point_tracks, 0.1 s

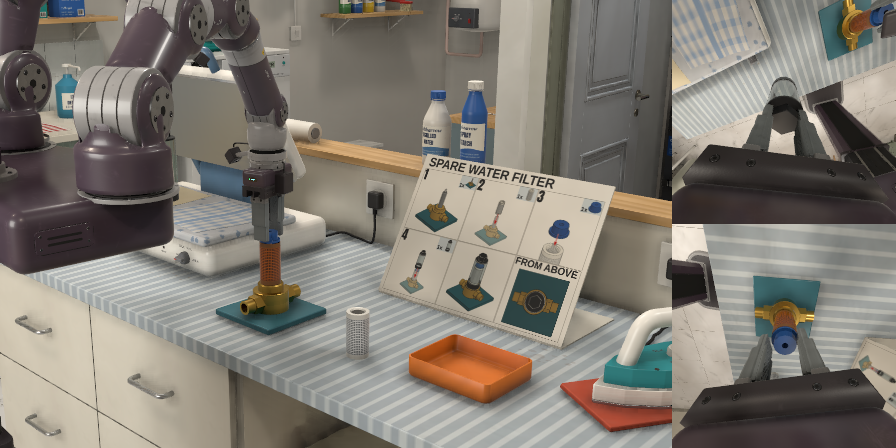R -124 13 1689, 0 96 27, 48 -24 84, 37. L -339 -183 1765, 0 96 27, 23 26 -94, 32. Base. Camera 641, 0 -96 -27
0: (266.6, 166.6, 1.656)
1: (259.2, 234.0, 1.665)
2: (276.0, 226.4, 1.713)
10: (155.8, 65.7, 1.732)
11: (160.0, 130.7, 1.740)
12: (158.7, 126.3, 1.789)
base: (0.000, 0.000, 0.000)

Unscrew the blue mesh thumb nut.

0: (266.7, 166.5, 1.657)
1: (264.8, 231.4, 1.681)
2: (270.7, 228.8, 1.698)
10: (155.8, 65.6, 1.732)
11: (159.6, 129.2, 1.755)
12: (159.1, 127.5, 1.774)
